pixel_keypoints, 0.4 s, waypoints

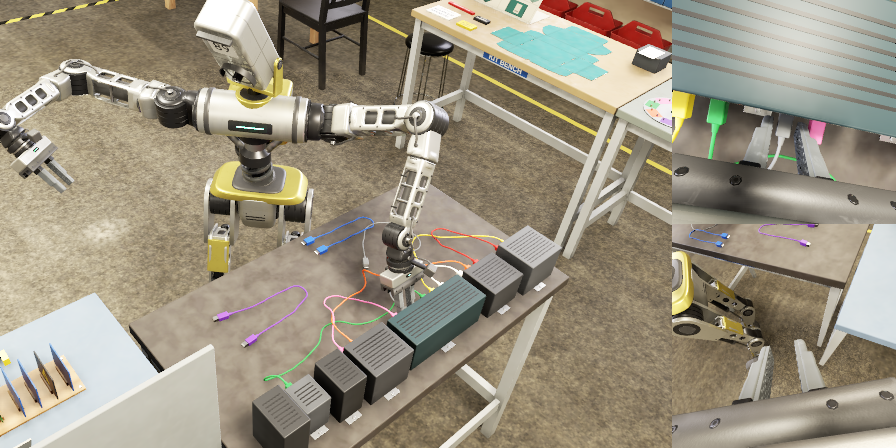R -703 -104 1670, 63 69 37, -23 62 -75, 26. L 179 216 1662, 14 89 43, -75 38 -55, 26. Base. Camera 1289, 8 -76 -65

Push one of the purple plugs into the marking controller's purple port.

R193389500 L568513503560581497577577490
